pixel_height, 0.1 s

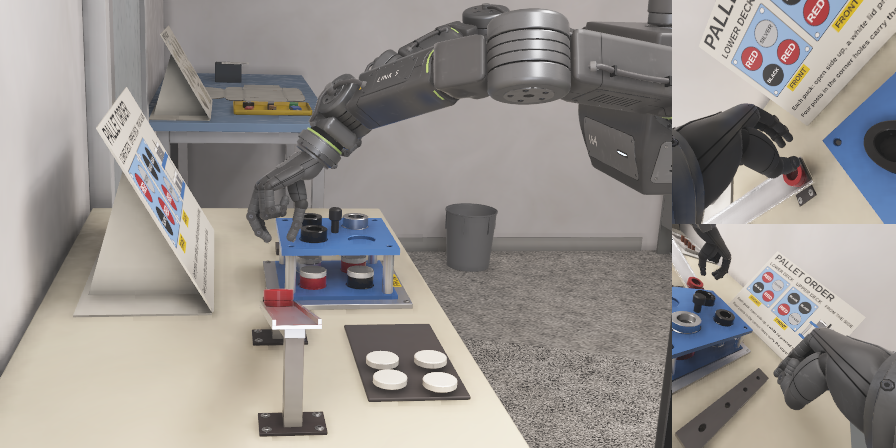R 7 325 1590, -13 96 -25, -89 -22 -39, 0, tips 17 37 67, 15 40 104, 5 37 62, -8 34 55, -19 33 51. L -68 357 1249, 2 98 -19, 99 0 11, 20, tips 13 -23 104, 20 -56 105, 5 -56 105, -8 -34 55, -18 -33 50. Camera 476, 1 26 96, 100 -3 0

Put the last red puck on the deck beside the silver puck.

R333162151t500500500i500500501m500500500r500500500l500500500 L267261091490500499501t500500500i500501500m500501500r500500500l500500500
